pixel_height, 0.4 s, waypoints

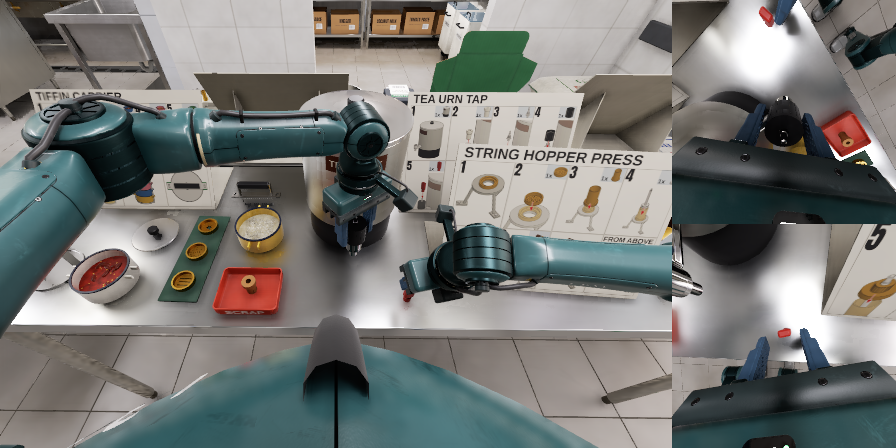R 156 469 277, -9 92 37, 98 0 22, 44. L 36 408 347, 0 100 0, -80 0 -60, 50. Base. Head 0 48. Camera 559, 0 74 67, 100 0 0

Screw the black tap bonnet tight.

R414281074500500500493 L354231151500530500483 B500501500 E500499
